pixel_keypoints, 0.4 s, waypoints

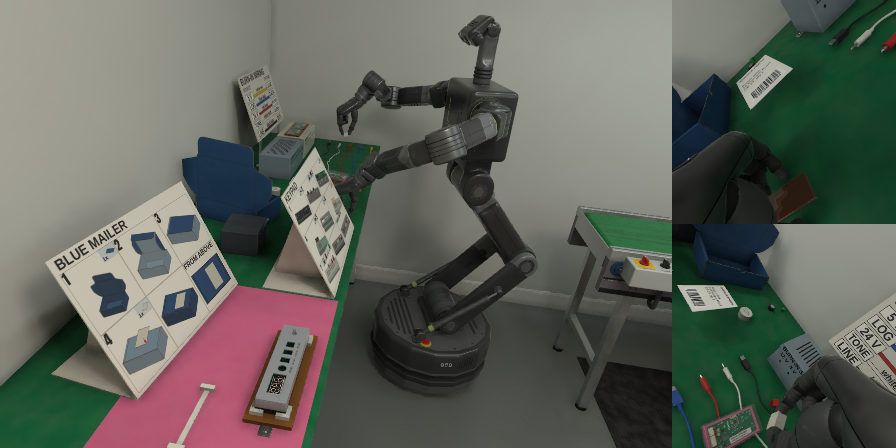R 38 -372 1961, -9 89 44, -95 6 -31, 5, tips 15 32 124, 16 59 126, 6 45 63, -10 43 56, -22 42 51. L 18 -48 1717, -11 89 45, 95 23 -23, 28, tips 15 -16 124, 15 -75 125, 6 -44 70, -10 -40 60, -22 -39 56. Base. Camera 726, 8 -89 -44

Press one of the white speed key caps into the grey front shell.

R511317500510361499506361501t501517495i503482493m500499501r500499500l501500500 L508428498512479497497473499t500501500i500500500m500500503r500500503l500500503 B500500500
